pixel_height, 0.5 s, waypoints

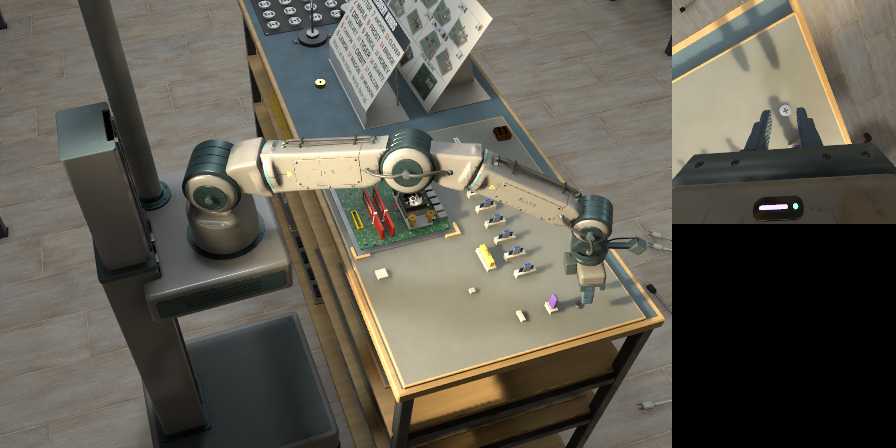R 508 1196 866, 20 98 -1, -6 0 -100, 32. Base. Camera 1257, 0 75 66, 100 1 0

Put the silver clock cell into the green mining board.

R582300023500498499500 B500500500
